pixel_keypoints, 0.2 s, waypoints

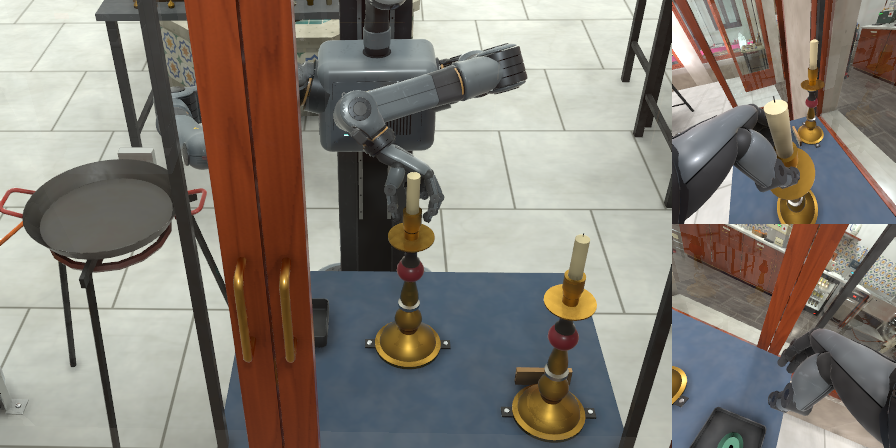R -134 68 1624, 28 78 56, -10 60 -79, 40, tips 17 18 124, 26 75 125, 6 75 125, -13 41 67. L 144 -19 1582, 1 99 17, -100 1 2, 40, tips 17 -19 124, 26 -75 124, 6 -75 124, -13 -40 66. Base. Camera 1314, -3 -79 -61

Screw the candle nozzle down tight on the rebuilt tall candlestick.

R410478500433536500427565500t500499500i500501500m500501500r500500499 L575389500563484500584484500t500492500i499507500m500507500r500500499 B500500499
